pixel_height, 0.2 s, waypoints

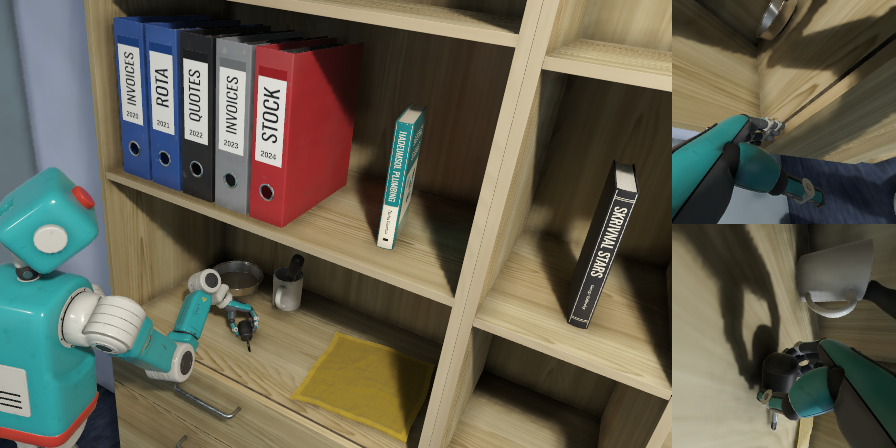R -139 834 1069, 28 89 -37, 79 0 61, 29, tips 11 12 82, 14 52 83, 3 50 83, -8 47 81, -18 47 73. L -414 823 995, 0 100 0, -16 0 -99, 63, tips 10 8 81, 14 -69 82, 3 -70 83, -8 -70 80, -19 -69 68. Camera 849, 5 44 90, 99 -11 0

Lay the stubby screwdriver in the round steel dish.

R244329015500500500485t501523493i499487498m499492498r500496499l500501500 L120335025500500500500
